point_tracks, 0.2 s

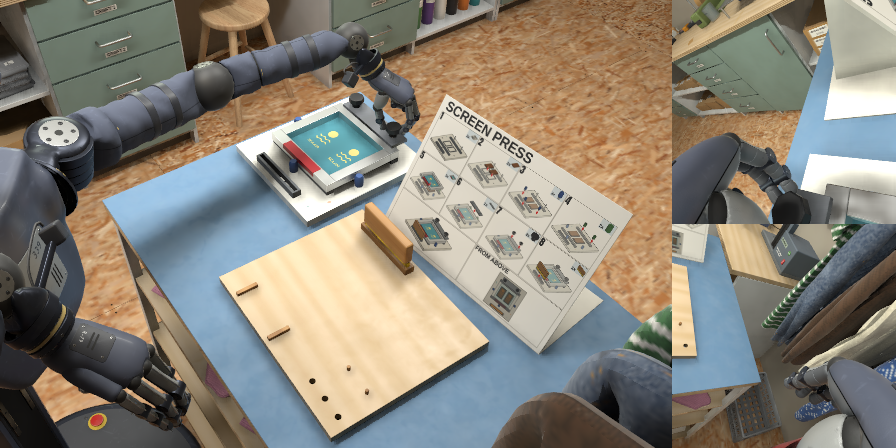R -238 197 825, 0 69 72, 99 11 -10, 96, tips 15 -12 123, 21 106 124, 4 106 125, -13 107 122, -28 104 102. L 129 -219 1568, 0 69 72, -98 -16 14, 28, tips 15 -24 124, 24 -68 125, 7 -68 125, -10 -40 59, -21 -40 54. Base. Camera 1933, 0 -69 -72
0: (109.0, 332.0, 0.738)
1: (85.6, 384.2, 0.830)
2: (180.1, 397.7, 0.819)
3: (0.015, -0.012, 0.123)
4: (0.021, 0.106, 0.124)
5: (0.004, 0.106, 0.125)
6: (-0.013, 0.107, 0.122)
7: (-0.028, 0.104, 0.102)
10: (396.4, 80.3, 1.481)
11: (382.1, 123.8, 1.572)
12: (403.5, 126.8, 1.565)
13: (0.015, -0.024, 0.124)
14: (0.024, -0.068, 0.125)
15: (0.007, -0.068, 0.125)
16: (-0.010, -0.040, 0.059)
17: (-0.021, -0.040, 0.054)
base: (0.000, 0.000, 0.000)

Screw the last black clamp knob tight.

0: (109.1, 332.7, 0.737)
1: (85.7, 384.8, 0.830)
2: (180.3, 398.3, 0.818)
10: (396.6, 80.3, 1.480)
11: (385.2, 124.3, 1.569)
12: (400.7, 126.2, 1.565)
13: (0.015, -0.026, 0.124)
15: (0.007, -0.067, 0.125)
16: (-0.010, -0.040, 0.061)
